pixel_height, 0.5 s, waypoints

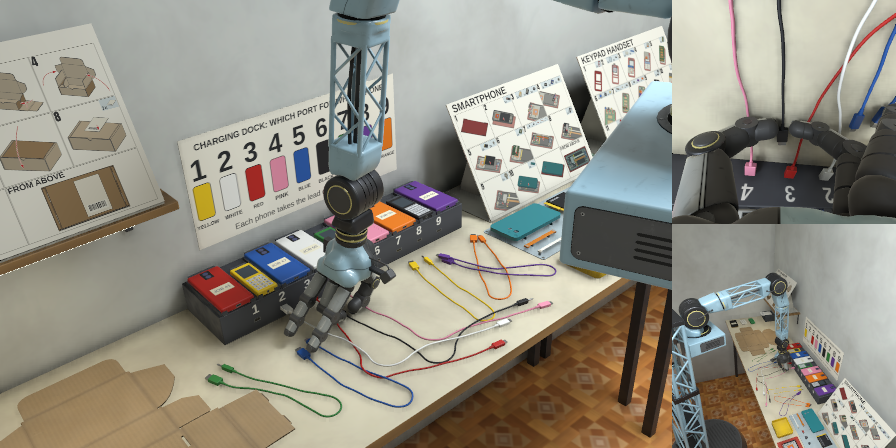R -43 813 1100, -11 99 4, -69 -5 -72, 13, tips 0 -19 158, 30 125 157, 0 17 160, -30 124 157. Base. Camera 822, -4 48 88, 100 8 0

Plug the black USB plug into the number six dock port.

R346316002500500500493t500505500i500500500m500495500r500500500 B500500500
